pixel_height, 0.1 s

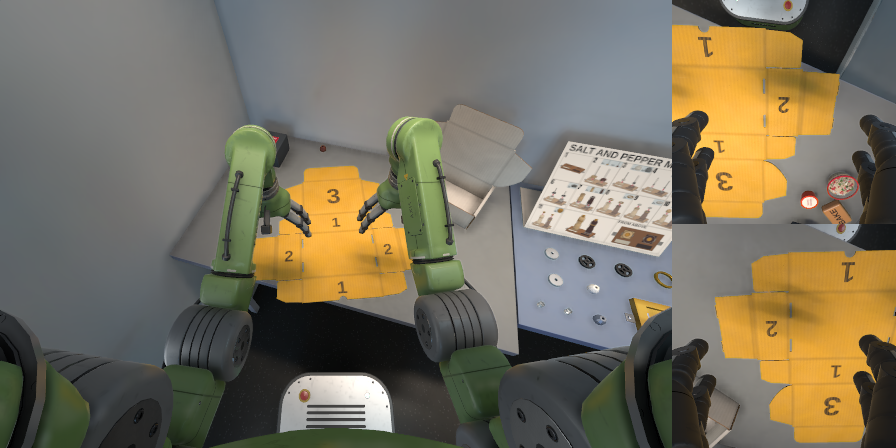R 137 590 391, 0 100 0, -100 0 -9, 126, tips 18 -74 147, 18 74 147, -18 74 147, -18 -74 147. L -143 590 367, 0 100 0, -100 0 -9, 126, tips 18 74 147, 18 -74 147, -18 -74 147, -18 74 147. Base. Head 0 57. Camera 792, 0 84 54, 100 0 0

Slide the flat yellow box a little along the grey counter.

R388225182500500500500t500500500r500500500 L278233182 B500500500
